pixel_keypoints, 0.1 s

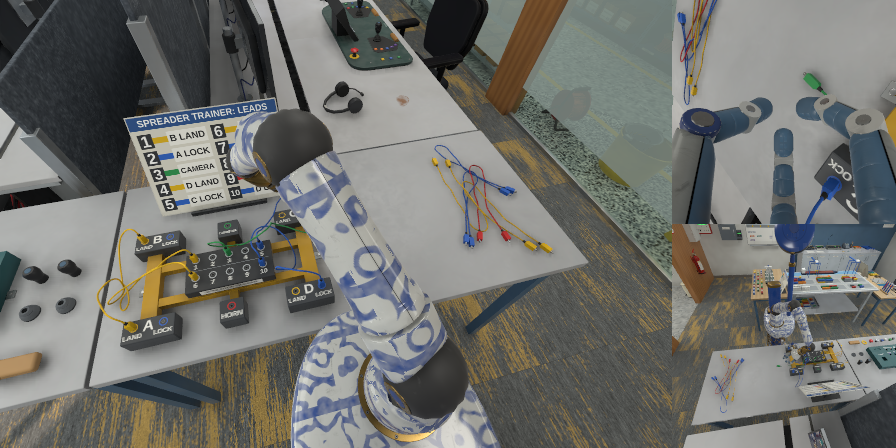R -23 -46 813, 70 36 61, -71 46 54, 24, tips 0 -20 147, 18 10 146, -17 10 147. Base. Camera 1584, 0 -58 -81

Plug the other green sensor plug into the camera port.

R468456546505480541496489536t500499499i501499500m500500500 B500500500
